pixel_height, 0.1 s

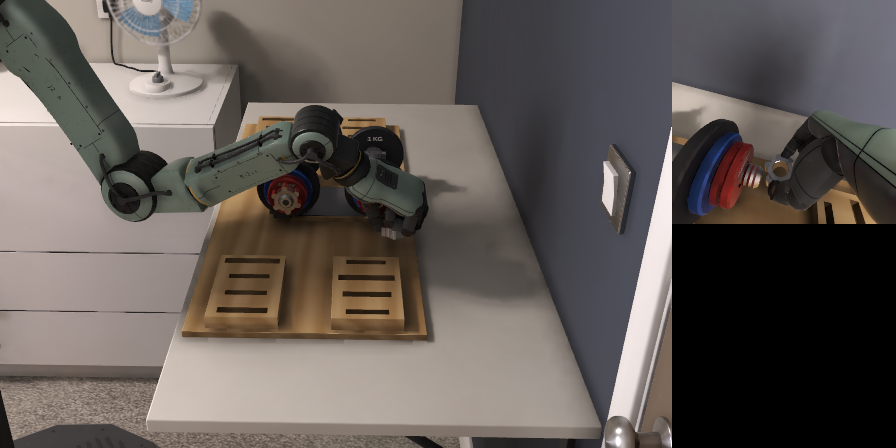R 110 678 1234, 7 92 37, 99 -1 -16, 22, tips 19 26 149, 20 81 150, 8 52 78, -13 49 70. Base. Camera 738, 0 48 88, 100 -1 0

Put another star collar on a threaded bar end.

R409214081483499501485t503527493i504475492m500501498r500501498 B500500500
